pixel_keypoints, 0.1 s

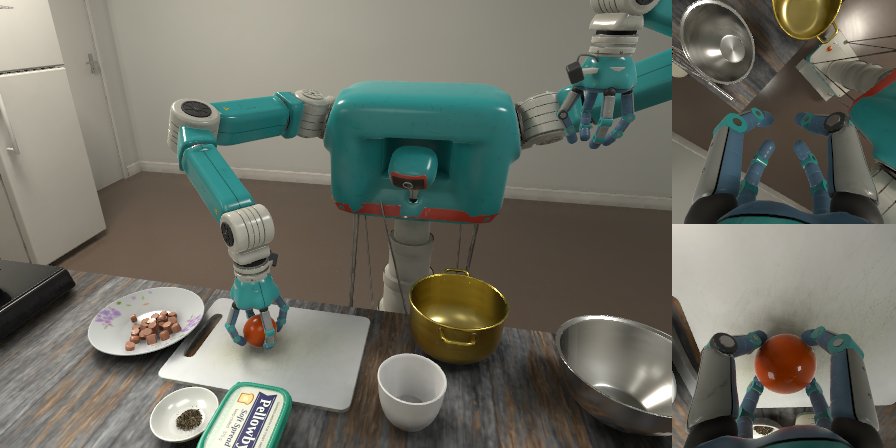R -141 200 794, 2 91 42, 53 35 -77, 55, tips 0 -33 123, 33 0 123, 0 35 123, -33 0 124. L 419 -143 709, 1 91 42, -98 -9 20, 36, tips 0 25 123, 25 0 123, 0 -24 123, -25 0 123. Camera 551, 0 -90 -43

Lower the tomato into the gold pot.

R417569494417640488429667502t500506499i490500498m500490498r510500498 L770254500731368501772371499t500500500i500500500m500500500r500500500
